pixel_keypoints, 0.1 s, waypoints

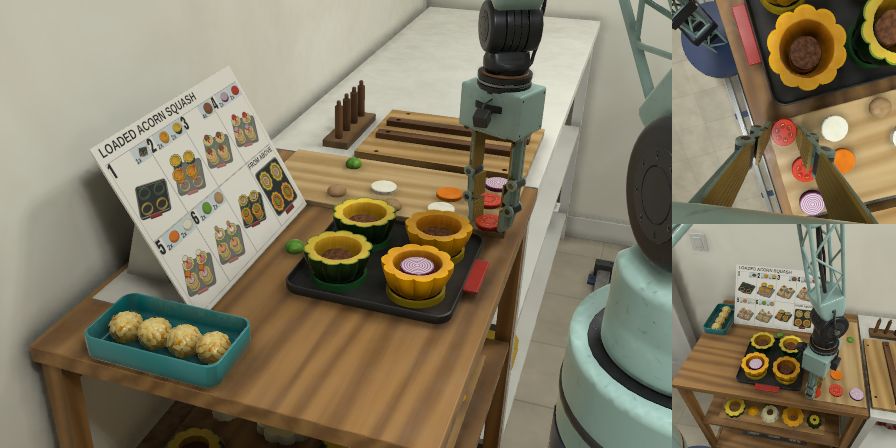R 280 -22 1452, 0 88 47, -71 -33 62, 50. Base. Camera 713, 0 -88 -48

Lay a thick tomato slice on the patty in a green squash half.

R660373493669473494639457492 B500500500
